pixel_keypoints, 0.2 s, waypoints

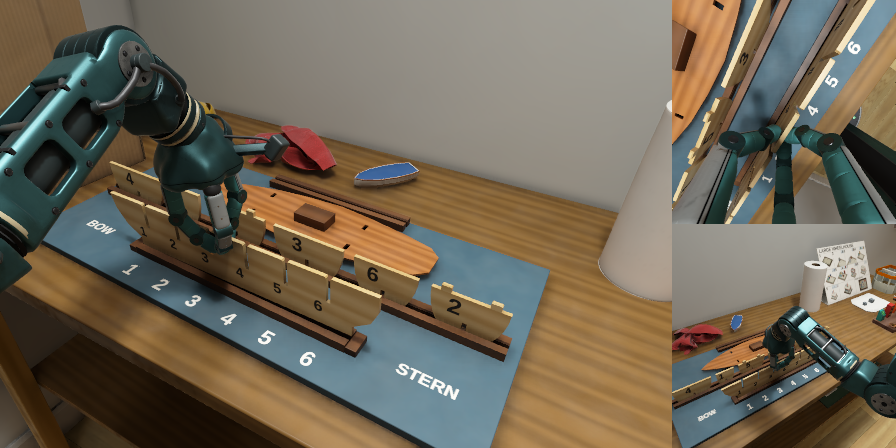R -146 22 593, 8 83 54, -50 51 -70, 1, tips 0 -12 152, 6 3 150, -6 3 152. Camera 452, 3 -82 -56

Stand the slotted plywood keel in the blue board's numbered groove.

R359396505393514516370540492t500525485i475485480m524483479
